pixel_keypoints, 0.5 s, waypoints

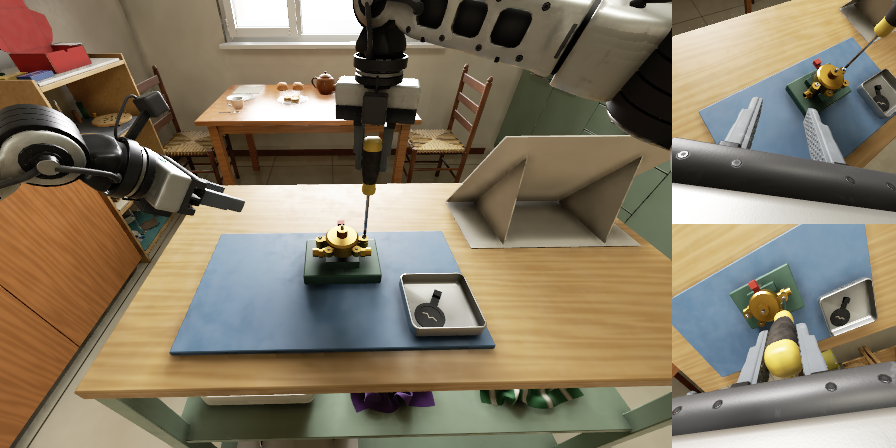R 58 -102 451, 0 76 65, 98 12 -14, 29. L -178 -43 440, 49 15 86, 75 43 -51, 48. Base. Head -6 40. Camera 478, 0 -76 -65

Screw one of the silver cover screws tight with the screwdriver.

R541286499528413464539399534 L308425500 B500500500 E500500
